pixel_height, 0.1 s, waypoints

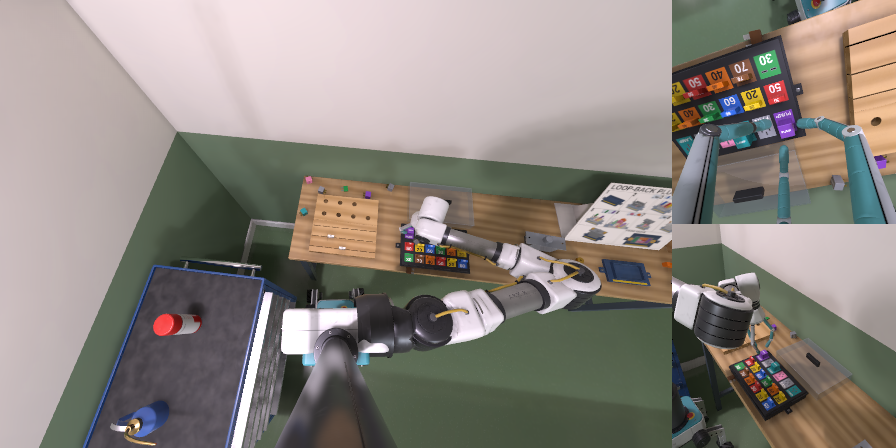R 324 1012 358, 7 99 12, -60 -5 79, 44, tips 0 -28 199, 25 15 200, -24 14 199. Base. Camera 1108, -1 93 36, 100 1 0

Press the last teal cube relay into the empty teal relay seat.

R385222102501516500501t500500501i500500500m500500500 B500499500
